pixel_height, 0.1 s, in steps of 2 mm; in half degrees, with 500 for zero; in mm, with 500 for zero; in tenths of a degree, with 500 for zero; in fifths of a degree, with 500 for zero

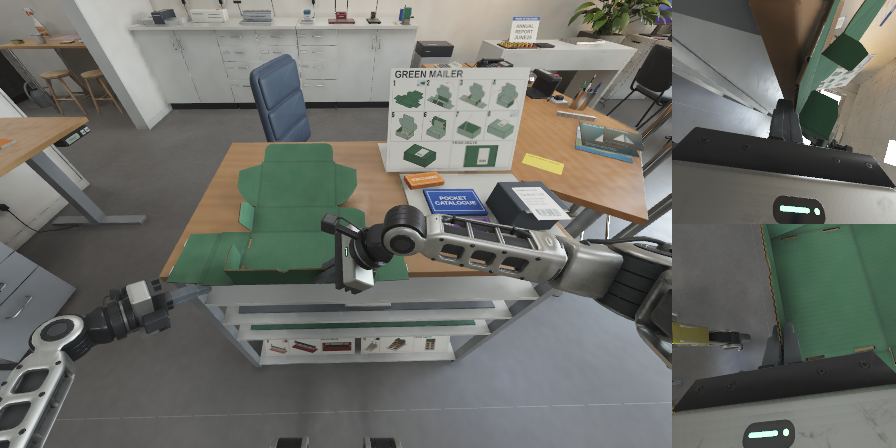R -32 429 256, -64 76 8, -2 -11 99, 3. L -288 478 256, 71 34 62, 26 -94 22, 0. Base. Head 0 47. Camera 1328, 0 73 68, 100 0 0

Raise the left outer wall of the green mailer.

R319275449499500500501 L202279438500500500501 B500500500 E500500
